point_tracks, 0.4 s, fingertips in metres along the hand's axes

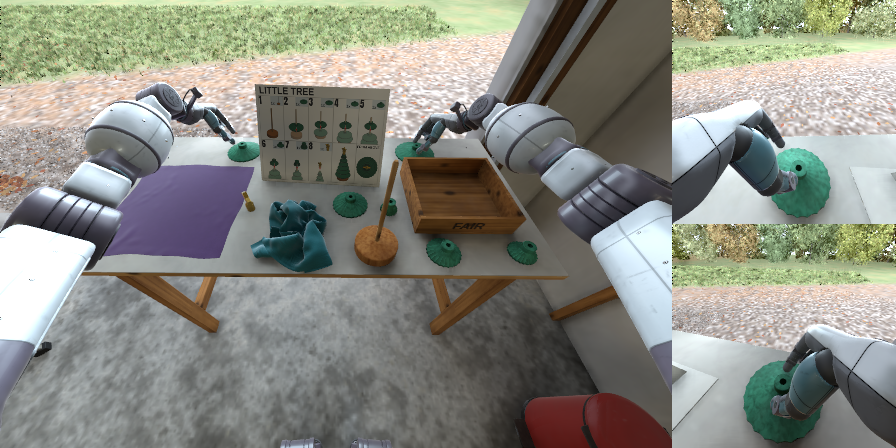R 322 -311 906, -51 52 68, 1 -79 62, 30, tips 21 23 153, 22 93 155, 8 55 93. L -402 -342 889, 47 45 76, 25 76 -60, 30, tips 21 -23 153, 22 -93 155, 8 -54 93. Base. Head 0 52. Camera 564, 0 -62 -78
0: (443.4, 117.3, 0.824)
1: (419.2, 146.8, 0.890)
2: (416.5, 139.4, 0.921)
3 thumb: (0.021, 0.023, 0.153)
4 index: (0.022, 0.093, 0.155)
5 middle: (0.008, 0.055, 0.093)
10: (201.3, 107.5, 0.798)
11: (229.6, 137.0, 0.874)
12: (230.0, 130.0, 0.905)
13 thumb: (0.021, -0.023, 0.153)
14 index: (0.022, -0.093, 0.155)
15 middle: (0.008, -0.054, 0.093)
base: (0.000, 0.000, 0.000)
head: (-0.001, 0.901)

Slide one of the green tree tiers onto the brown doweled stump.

0: (443.2, 117.6, 0.825)
1: (418.8, 146.6, 0.893)
2: (416.5, 140.0, 0.920)
3 thumb: (0.021, 0.028, 0.153)
4 index: (0.022, 0.088, 0.155)
10: (201.3, 107.5, 0.798)
11: (229.6, 137.0, 0.874)
12: (230.0, 130.0, 0.904)
13 thumb: (0.022, -0.023, 0.154)
14 index: (0.021, -0.093, 0.155)
